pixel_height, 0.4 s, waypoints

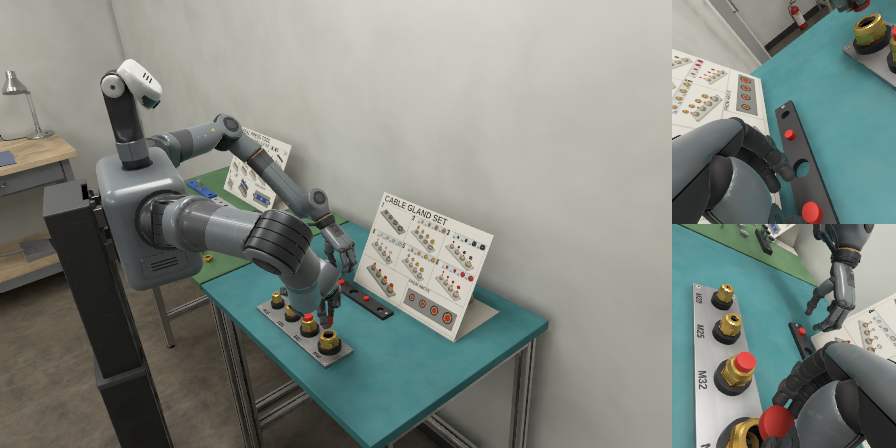R -104 850 1148, -1 100 0, 8 0 100, 28, tips 17 24 123, 25 69 125, 6 68 125, -13 42 57. L -68 887 1450, 0 100 0, -72 0 69, 33, tips 16 -22 124, 26 -71 124, 6 -71 124, -13 -41 66. Base. Camera 959, -4 45 89, 100 9 0

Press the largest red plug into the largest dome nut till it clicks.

R325320100500500500485t502515497i499493499m500493498r500499500 L339271058500500500494t501494499i500502499m500502499r500500500 B500500500
